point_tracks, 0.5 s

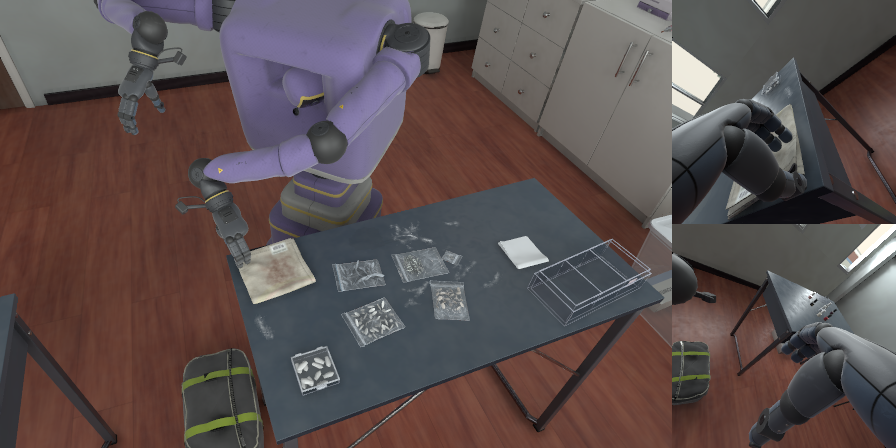R -456 -255 1096, -2 72 70, -45 62 -64, 83, tips 17 -11 104, 26 92 107, 7 92 107. L -230 72 1067, 17 79 59, -56 -42 72, 39, tips 17 -13 106, 26 -68 107, 7 -68 107. Camera 1585, 2 -72 -70
0: (130.6, 69.3, 1.012)
1: (160.3, 107.0, 1.129)
2: (129.6, 127.1, 1.063)
3: (0.017, -0.011, 0.104)
4: (0.026, 0.092, 0.107)
5: (0.007, 0.092, 0.107)
10: (220.7, 212.8, 0.997)
11: (231.7, 248.1, 1.089)
12: (242.0, 260.0, 1.046)
13: (0.017, -0.013, 0.106)
14: (0.026, -0.068, 0.107)
15: (0.007, -0.068, 0.107)

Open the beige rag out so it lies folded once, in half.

0: (130.7, 69.3, 1.012)
1: (160.3, 107.1, 1.129)
2: (129.6, 127.1, 1.063)
10: (221.3, 215.2, 1.002)
11: (232.2, 250.2, 1.095)
12: (242.5, 262.1, 1.052)
13: (0.016, -0.013, 0.106)
